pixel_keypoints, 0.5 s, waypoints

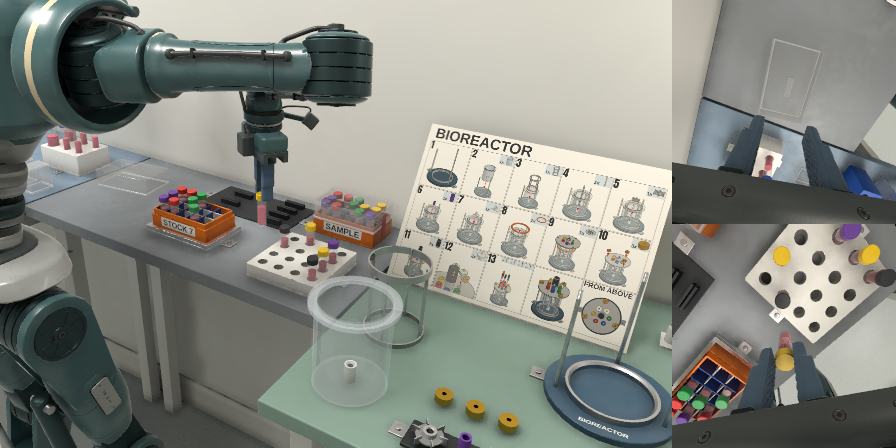R -132 -60 1082, -5 90 44, 46 41 -79, 19. L -497 -284 1371, -5 90 44, -35 40 -85, 40. Base. Camera 578, 5 -90 -44

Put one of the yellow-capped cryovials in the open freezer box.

R365337579367420573369430577 L282239500 B500500500
